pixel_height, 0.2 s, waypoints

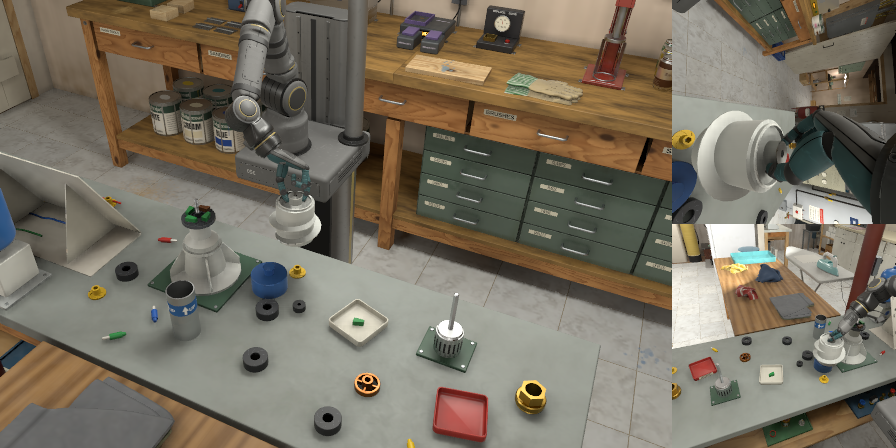R -78 783 1155, 6 86 -50, 99 0 12, 15, tips 12 20 104, 12 58 105, 5 38 53. Base. Camera 1014, 1 60 80, 100 -2 0

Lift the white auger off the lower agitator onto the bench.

R318214182500485500485t500511497i502489498m500500500
